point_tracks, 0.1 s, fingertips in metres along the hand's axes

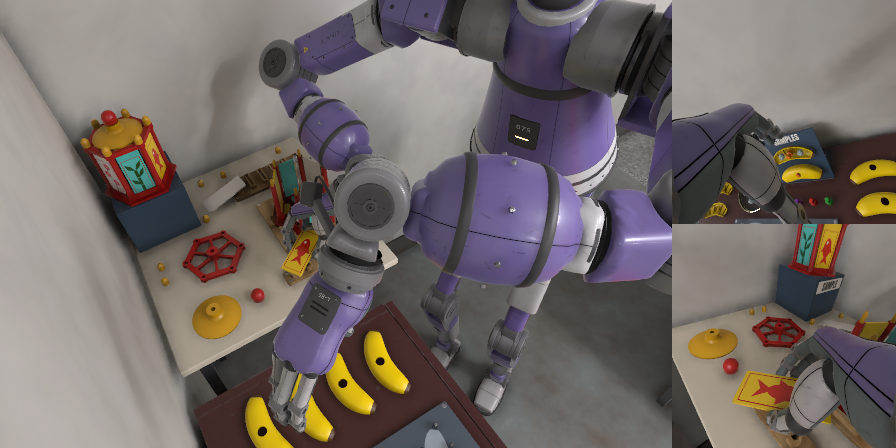R -65 51 983, -14 88 45, -87 -33 36, 36, tips 14 21 124, 24 75 125, 6 69 125, -10 42 56. L -24 163 553, 9 66 75, 61 -63 48, 96, tips 15 12 123, 21 -106 124, 4 -106 125, -13 -107 122. Base. Camera 1632, -8 -66 -75
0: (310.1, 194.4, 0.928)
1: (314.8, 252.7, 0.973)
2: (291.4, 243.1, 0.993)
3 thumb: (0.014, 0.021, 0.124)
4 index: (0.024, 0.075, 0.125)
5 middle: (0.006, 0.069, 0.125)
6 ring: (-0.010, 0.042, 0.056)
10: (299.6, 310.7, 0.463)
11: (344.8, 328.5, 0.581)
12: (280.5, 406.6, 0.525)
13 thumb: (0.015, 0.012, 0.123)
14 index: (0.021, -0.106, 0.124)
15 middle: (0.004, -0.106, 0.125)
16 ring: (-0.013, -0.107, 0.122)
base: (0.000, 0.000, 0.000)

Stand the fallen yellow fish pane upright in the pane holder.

0: (297.0, 176.5, 0.905)
1: (299.6, 235.2, 0.955)
2: (282.3, 228.0, 0.970)
3 thumb: (0.017, 0.032, 0.122)
4 index: (0.023, 0.066, 0.124)
5 middle: (0.006, 0.068, 0.124)
10: (299.7, 310.5, 0.463)
11: (344.8, 328.4, 0.581)
12: (280.5, 406.5, 0.525)
